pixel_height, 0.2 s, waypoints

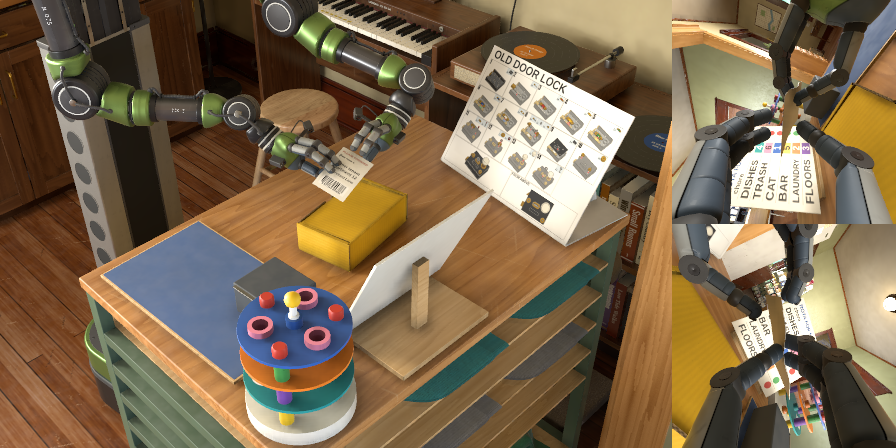R -46 976 1496, 80 0 -60, -15 -97 -20, 0, tips 0 -8 145, 12 5 146, -12 5 147. L 10 971 1525, -53 0 -85, -22 97 14, 27, tips 0 22 146, 12 -21 146, -12 -22 147. Base. Camera 1160, -2 60 80, 100 4 0

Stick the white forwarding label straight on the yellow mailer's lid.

R331166184500500500501t500507497i500495498m500494497 L355157188500500500501t500500500i500500500m500500500 B500500500
